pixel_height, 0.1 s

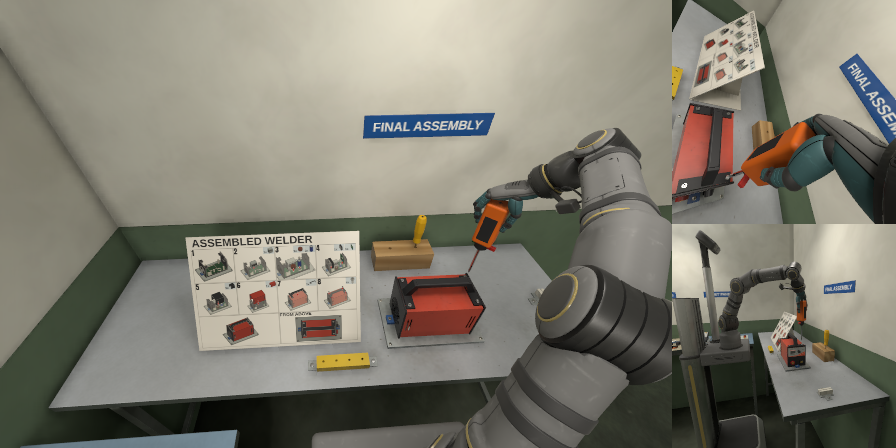R 343 385 470, 2 100 1, -75 1 66, 36, tips 16 16 105, 18 65 105, 4 65 106. Base. Camera 716, 0 64 77, 100 0 0

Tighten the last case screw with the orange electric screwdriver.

R488224317500507500485t501529490i500484497m500486496 B500500500
